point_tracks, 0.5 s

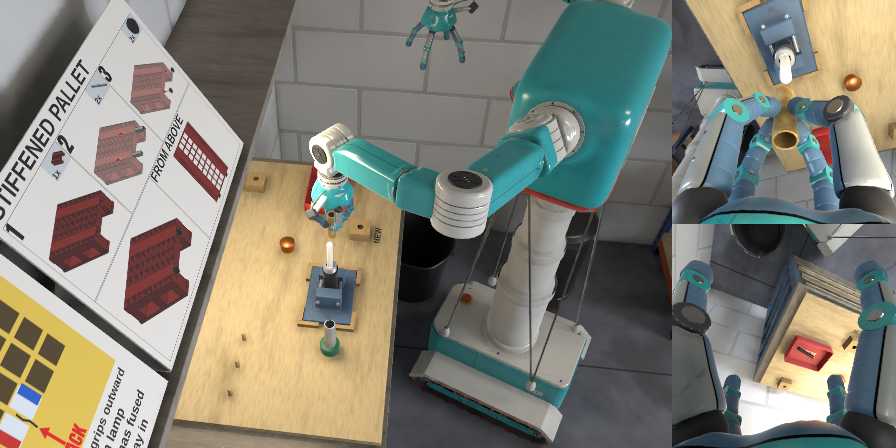R 250 -436 1771, 0 67 74, -49 65 -58, 126, tips 0 -73 123, 72 0 123, 0 72 123, -72 0 123. L -8 -5 1493, -1 67 74, -95 22 -22, 13, tips 0 13 122, 12 0 122, 0 -13 123, -13 0 122. Base. Camera 1388, 0 -67 -74
0: (439.3, 6.7, 1.681)
1: (445.7, 35.1, 1.813)
2: (422.2, 64.6, 1.728)
3: (0.000, -0.073, 0.123)
4: (0.072, 0.000, 0.123)
5: (0.000, 0.072, 0.123)
6: (-0.072, 0.000, 0.123)
10: (331.7, 180.3, 1.404)
11: (324.0, 222.5, 1.490)
12: (338.6, 219.1, 1.497)
13: (0.000, 0.013, 0.122)
14: (0.012, 0.000, 0.122)
15: (0.000, -0.013, 0.123)
16: (-0.013, 0.000, 0.122)
base: (0.000, 0.000, 0.000)

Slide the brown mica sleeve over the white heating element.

0: (439.3, 6.7, 1.681)
1: (445.7, 35.1, 1.813)
2: (422.1, 64.6, 1.728)
10: (329.6, 193.4, 1.425)
11: (324.8, 234.0, 1.511)
12: (333.9, 231.9, 1.515)
13: (0.000, 0.000, 0.115)
14: (-0.007, 0.000, 0.110)
15: (0.000, 0.008, 0.110)
16: (0.006, 0.000, 0.110)
